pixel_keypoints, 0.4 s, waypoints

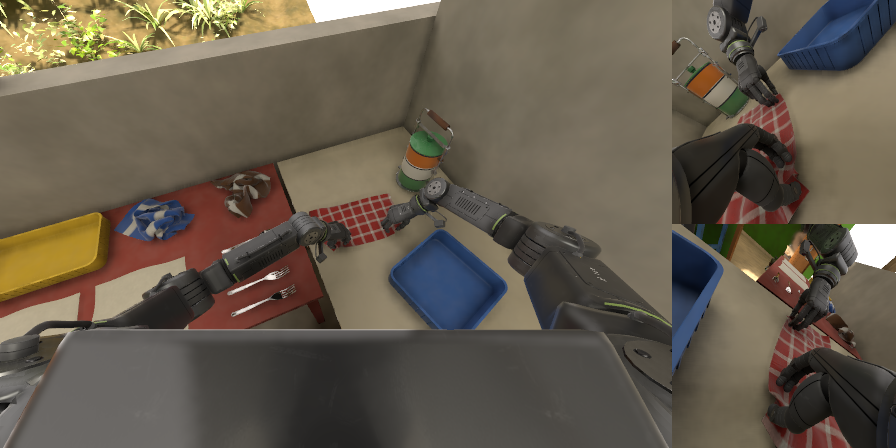R 200 16 777, -1 51 86, -100 5 -5, 23, tips 13 24 103, 19 59 105, 5 60 105, -8 34 54, -18 33 49. L 9 67 747, 1 50 87, -87 44 -24, 26, tips 13 -22 104, 19 -60 105, 5 -61 105, -8 -34 54, -17 -32 48. Base. Head 0 60. Camera 1493, 0 -50 -87

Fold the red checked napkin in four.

R564477504559506503550507504t500506499i500497500m500496500r500500500l500500501 L504502506499532507508525504t500493499i500504500m500504500r500500500l500500502 B500500500 E501500
